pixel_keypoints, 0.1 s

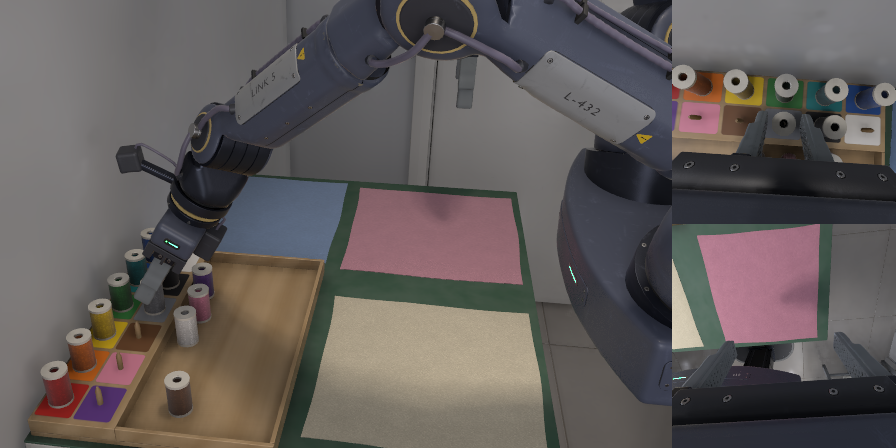R 181 -198 1038, 0 86 50, 13 -50 86, 110. L -222 70 885, -50 71 49, 14 -49 86, 36. Base. Camera 570, 1 -86 -50

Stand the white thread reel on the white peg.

R634163500627315500625269500 L361457478 B500500500
